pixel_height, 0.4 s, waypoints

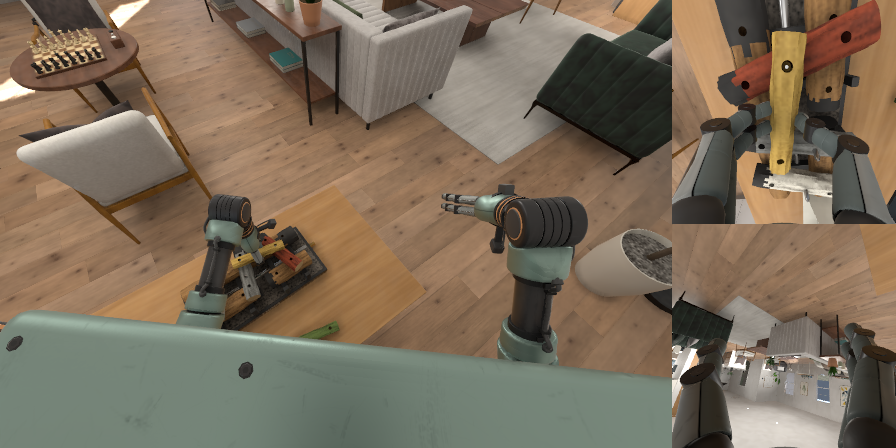R 333 468 333, 19 72 66, -98 16 11, 126, tips 0 -75 146, 12 74 147, -12 74 147. L -232 704 309, 0 100 0, 45 0 -89, 21, tips 0 19 145, 12 -19 147, -12 -20 147. Base. Camera 847, 0 86 50, 100 -1 0

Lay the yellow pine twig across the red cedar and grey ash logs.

R479201378500500500500m500500500 L257251151500500500501t500502500i500498500m500498500 B499500500
